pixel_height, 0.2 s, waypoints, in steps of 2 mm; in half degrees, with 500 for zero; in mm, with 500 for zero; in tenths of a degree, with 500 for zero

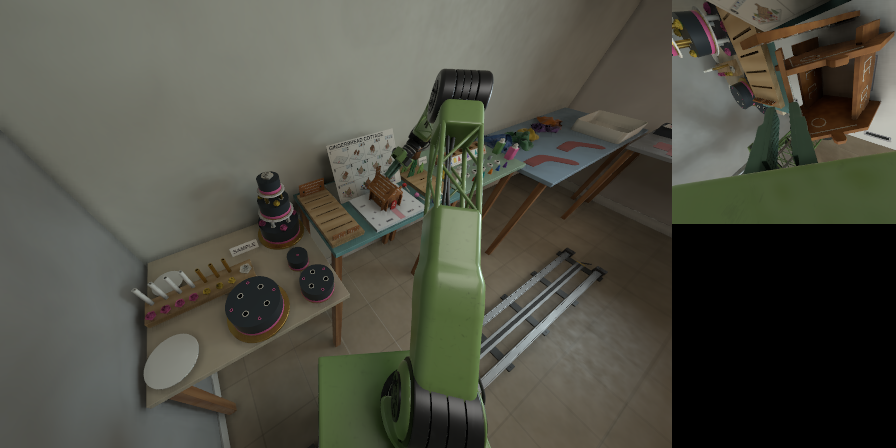R 244 616 918, -61 71 -36, 62 70 35, 15. Base. Camera 1632, 0 71 70, 100 0 0

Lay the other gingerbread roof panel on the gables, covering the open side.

R380172519499510495511 B500500500
